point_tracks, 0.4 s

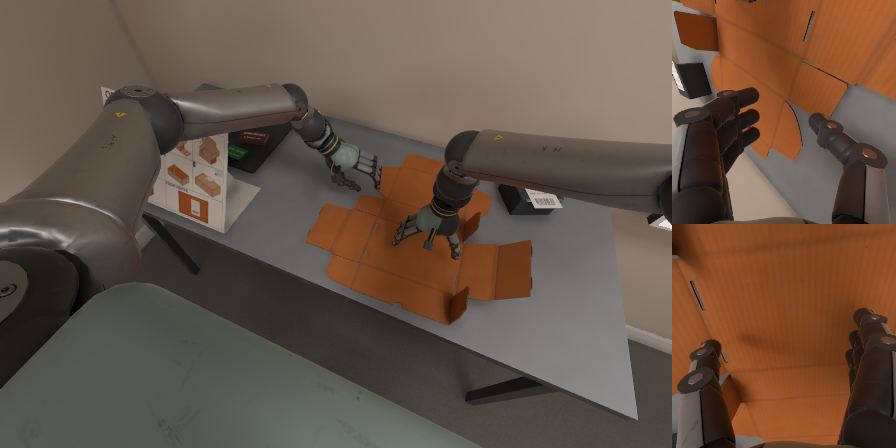R 232 52 742, 0 58 81, -92 -32 23, 126, tips 0 -76 145, 23 74 147, 0 74 147, -23 74 147. L 85 -116 814, 64 51 57, -75 27 61, 50, tips 0 35 145, 23 -33 147, 0 -33 147, -23 -33 147. Base. Head 24 54. Camera 690, 0 -58 -82
0: (438.9, 215.1, 0.644)
1: (453.9, 253.2, 0.725)
2: (397.6, 233.8, 0.759)
3: (0.000, -0.076, 0.145)
4: (0.023, 0.074, 0.147)
5: (0.000, 0.074, 0.147)
6: (-0.023, 0.074, 0.147)
10: (338.1, 154.3, 0.746)
11: (355.5, 186.2, 0.835)
12: (375.6, 177.4, 0.793)
13: (0.000, 0.035, 0.145)
14: (0.023, -0.033, 0.147)
15: (0.000, -0.033, 0.147)
16: (-0.023, -0.033, 0.147)
base: (0.000, 0.000, 0.000)
head: (0.420, 0.949)

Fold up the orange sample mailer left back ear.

0: (434.9, 223.4, 0.674)
1: (449.8, 258.9, 0.755)
2: (395.8, 240.1, 0.788)
4: (0.023, 0.074, 0.146)
10: (327.3, 158.3, 0.777)
11: (350.1, 186.6, 0.860)
12: (367.3, 175.5, 0.815)
13: (0.000, 0.034, 0.145)
head: (0.418, 0.950)
